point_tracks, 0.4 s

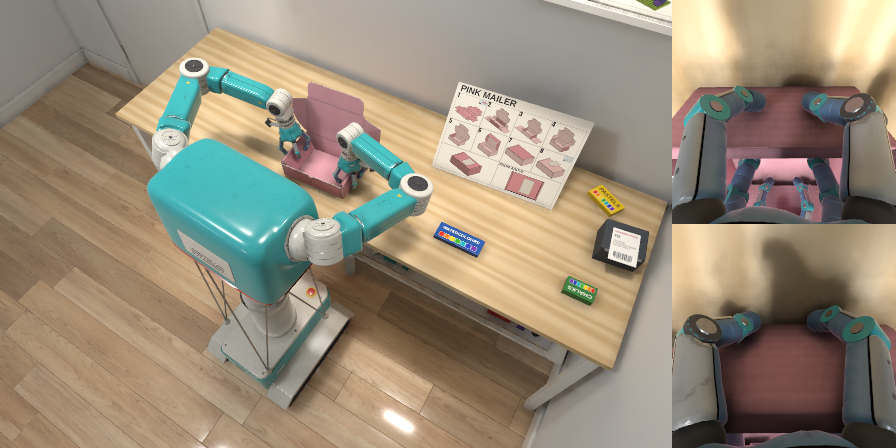R 48 -160 1646, 1 52 86, -96 25 -14, 54, tips 0 -34 123, 34 0 124, 0 34 123, -35 0 123. L -138 -262 1681, 20 59 78, -25 -74 62, 43, tips 0 28 123, 29 0 123, 0 -28 123, -28 0 123. Base. Camera 1322, -5 -53 -84
0: (349.4, 155.0, 1.543)
1: (359.0, 174.6, 1.651)
2: (338.8, 179.5, 1.641)
3: (0.000, -0.034, 0.123)
4: (0.034, 0.000, 0.124)
5: (0.000, 0.034, 0.123)
6: (-0.035, 0.000, 0.123)
10: (286.7, 123.9, 1.587)
11: (294.4, 143.8, 1.701)
12: (298.0, 155.1, 1.661)
13: (0.000, 0.028, 0.123)
14: (0.029, 0.000, 0.123)
15: (0.000, -0.028, 0.123)
16: (-0.028, 0.000, 0.123)
base: (0.000, 0.000, 0.000)

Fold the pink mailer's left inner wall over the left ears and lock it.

0: (349.2, 156.8, 1.550)
1: (357.3, 176.7, 1.656)
2: (341.2, 180.7, 1.649)
3: (0.000, -0.031, 0.122)
4: (0.031, 0.000, 0.123)
5: (0.000, 0.032, 0.124)
6: (-0.038, 0.000, 0.124)
10: (290.8, 127.1, 1.591)
11: (294.1, 145.1, 1.708)
12: (297.9, 157.2, 1.675)
15: (0.000, -0.025, 0.123)
16: (-0.025, 0.000, 0.123)
